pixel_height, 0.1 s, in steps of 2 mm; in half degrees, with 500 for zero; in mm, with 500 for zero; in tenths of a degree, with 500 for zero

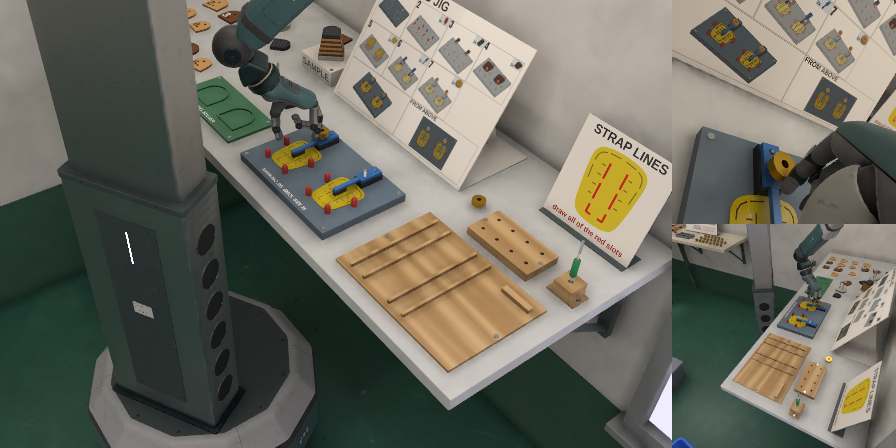R -61 945 1303, 0 100 0, 100 0 6, 37, tips 15 11 124, 14 81 125, 7 44 74. Base. Camera 1823, 1 67 74, 100 -2 0

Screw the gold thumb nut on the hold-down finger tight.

R296129439500494500499t500500500i502500500m500500500 B500500500
